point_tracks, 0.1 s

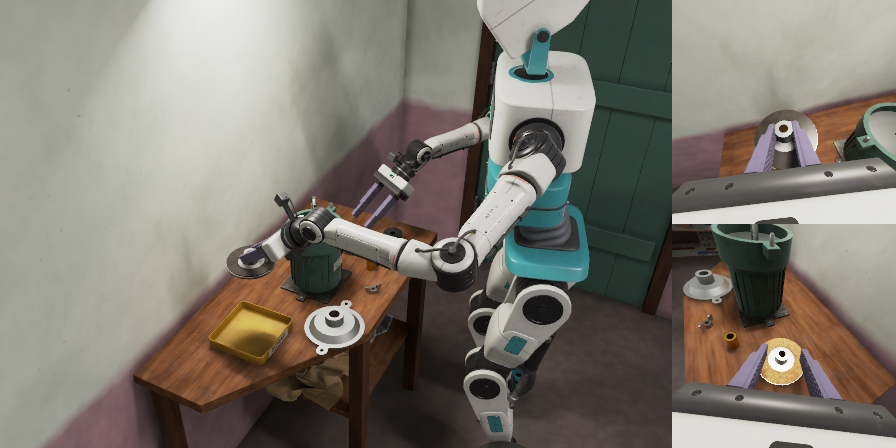R 80 -15 2038, -64 76 7, -50 -50 71, 60. L -201 72 1624, -63 27 73, 56 -49 67, 29. Base. Camera 1252, -1 -82 -58
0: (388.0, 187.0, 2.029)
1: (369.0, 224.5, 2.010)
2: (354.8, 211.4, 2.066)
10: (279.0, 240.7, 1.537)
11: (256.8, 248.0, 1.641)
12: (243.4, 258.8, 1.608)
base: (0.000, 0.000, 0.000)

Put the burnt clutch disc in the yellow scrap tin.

0: (388.1, 186.9, 2.029)
1: (369.0, 224.4, 2.010)
2: (354.8, 211.3, 2.066)
10: (277.4, 259.5, 1.557)
11: (250.2, 269.9, 1.648)
12: (245.2, 274.6, 1.635)
